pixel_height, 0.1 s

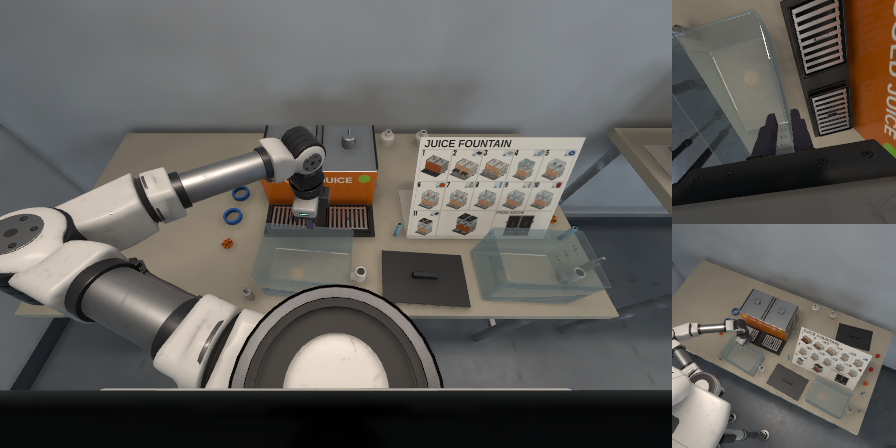R -60 554 359, -1 100 0, 9 0 100, 20. Base. Head 0 58. Camera 725, 0 85 53, 100 0 0

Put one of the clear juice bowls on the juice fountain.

R311224146 B500500500 E500500
